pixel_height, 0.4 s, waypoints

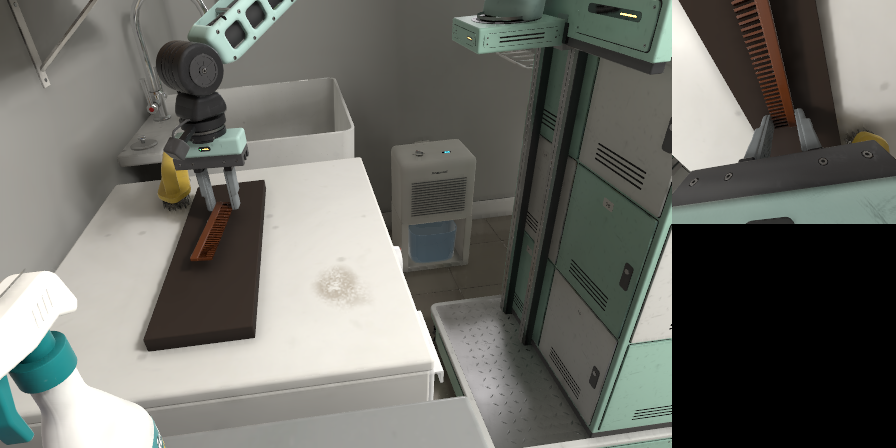R -223 362 686, 1 100 0, -100 1 2, 31. Camera 417, -4 52 85, 100 8 0

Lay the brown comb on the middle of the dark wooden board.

R221210035500487501490
